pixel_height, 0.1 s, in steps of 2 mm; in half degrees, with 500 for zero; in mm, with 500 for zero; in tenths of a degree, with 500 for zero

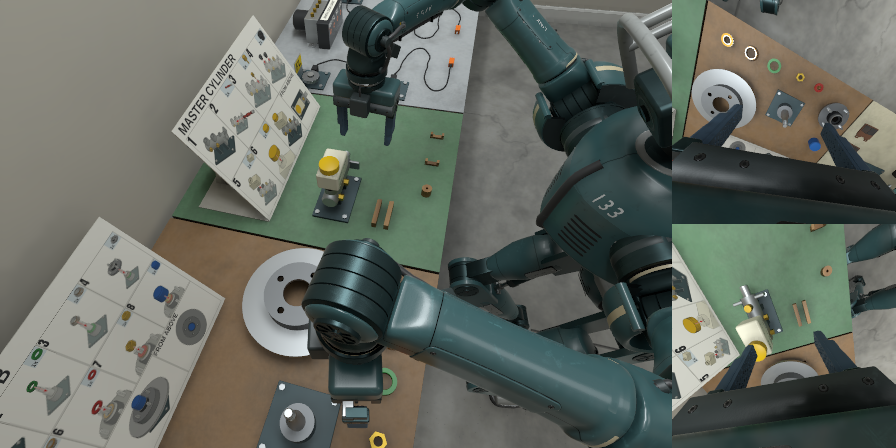R 25 559 585, -1 100 0, 93 1 -36, 80. L -4 483 123, 0 100 0, -2 0 -100, 110. Base. Camera 1593, -5 83 55, 100 6 0

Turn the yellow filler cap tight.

R375129519500493499500 L356363555 B500500500
